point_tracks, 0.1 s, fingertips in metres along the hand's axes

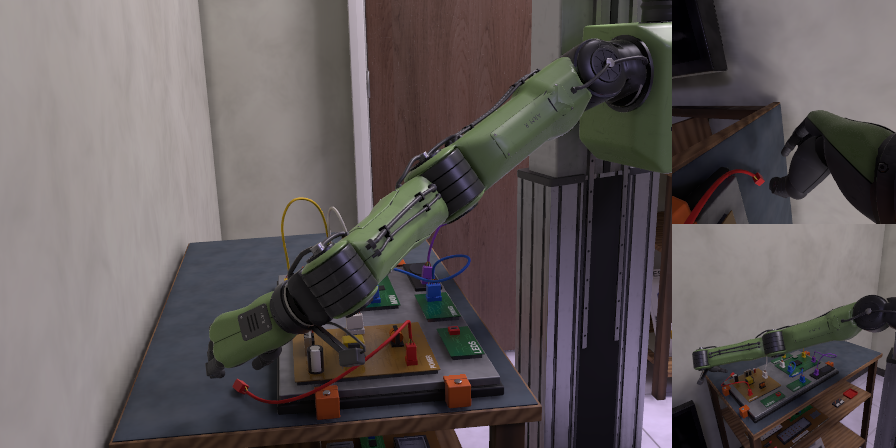R -126 187 952, -19 48 86, -94 17 -30, 21, tips 15 22 124, 15 72 126, 6 43 74, -10 40 66. Base. Camera 1271, -5 -96 -27
0: (246.0, 334.1, 0.849)
1: (253.5, 362.7, 0.958)
2: (222.7, 369.7, 0.946)
3 thumb: (0.015, 0.022, 0.124)
4 index: (0.015, 0.072, 0.126)
5 middle: (0.006, 0.043, 0.074)
6 ring: (-0.010, 0.040, 0.066)
base: (0.000, 0.000, 0.000)

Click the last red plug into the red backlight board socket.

0: (245.6, 336.9, 0.852)
1: (253.2, 364.6, 0.961)
2: (222.4, 371.7, 0.949)
3 thumb: (0.015, 0.021, 0.124)
5 middle: (0.006, 0.043, 0.073)
6 ring: (-0.010, 0.040, 0.065)
